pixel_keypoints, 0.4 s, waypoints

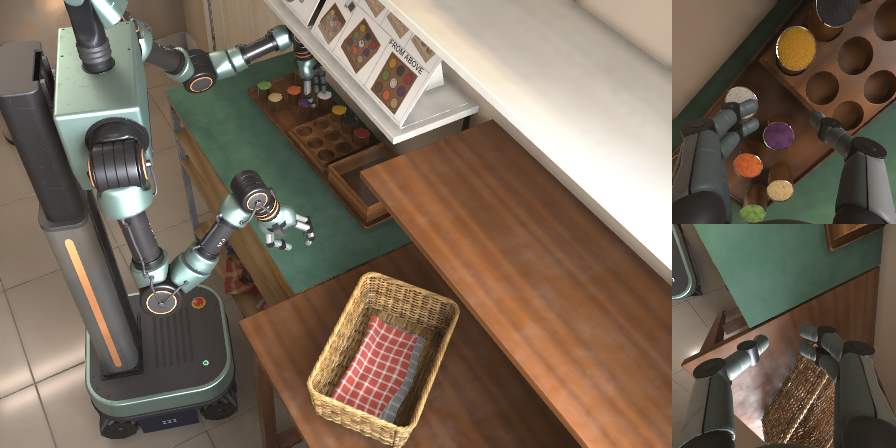R -94 41 1692, 37 47 80, 89 -41 -18, 33, tips 0 -26 145, 12 25 147, -12 25 146. L -60 -395 2182, 19 69 70, -28 72 -63, 57, tips 0 37 145, 12 -36 147, -12 -36 146. Base. Camera 1484, 3 -65 -76

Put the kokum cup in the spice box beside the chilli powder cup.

R438488500449532500471516500t500500500i500500500m500500500 L460265514464325512473300514t500500500i500500500m500500500 B500500500
